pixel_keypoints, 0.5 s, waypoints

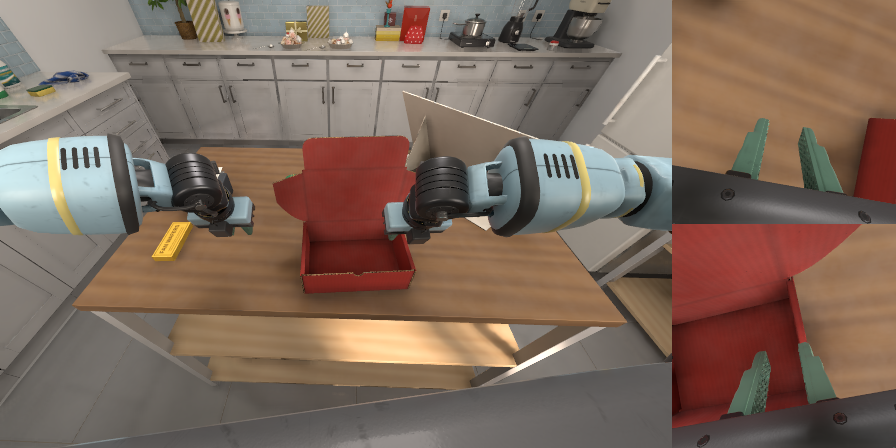R 144 22 547, -3 34 94, 100 -3 4, 30. L -226 13 581, -2 37 93, 100 -3 3, 32. Base. Head -7 46. Camera 534, 0 -69 -72

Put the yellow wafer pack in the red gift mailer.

R581484501552514501575513501 L329467547376498541344500538 B500500500
